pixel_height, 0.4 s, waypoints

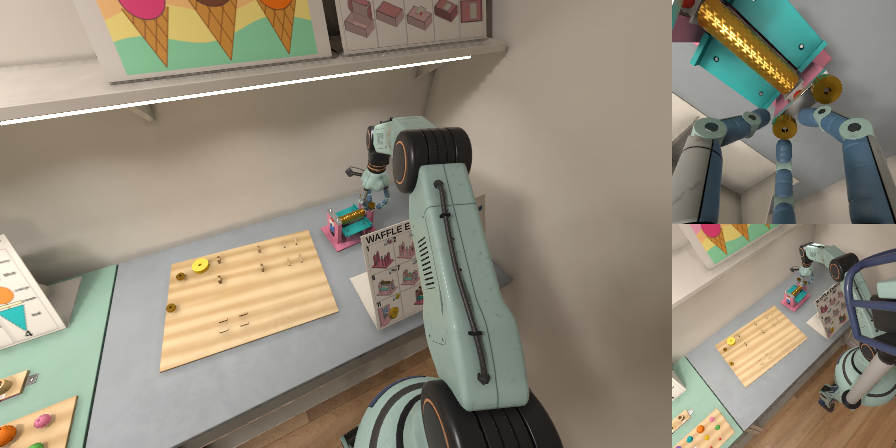R 129 611 682, 0 100 0, 76 0 65, 34, tips 0 -25 147, 22 13 147, -21 12 146. Base. Camera 754, 0 72 69, 100 0 0

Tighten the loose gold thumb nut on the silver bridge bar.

R371203142500405500499t500500500i500500500m500499500 B500500500
